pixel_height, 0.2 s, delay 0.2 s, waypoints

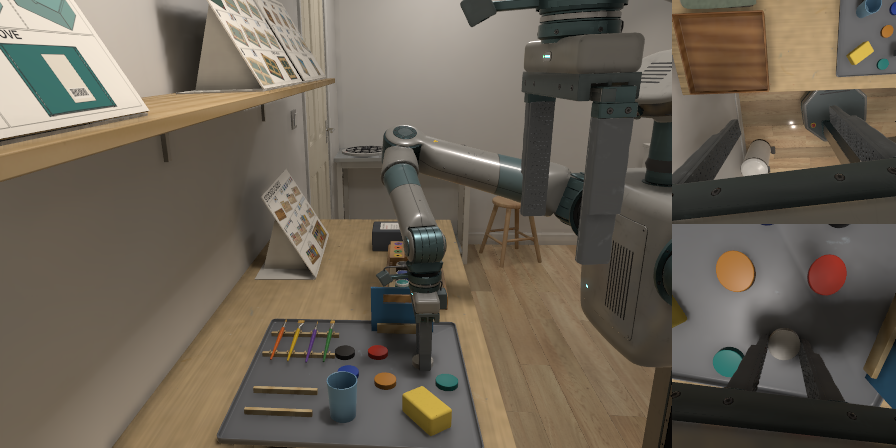R 166 608 962, 0 100 0, 5 0 100, 44. L 206 151 461, 0 100 0, 2 0 100, 128. Base. Camera 627, -1 30 95, 100 4 0

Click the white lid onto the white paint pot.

R423327087500501501490 L558222476500500500500 B500500500
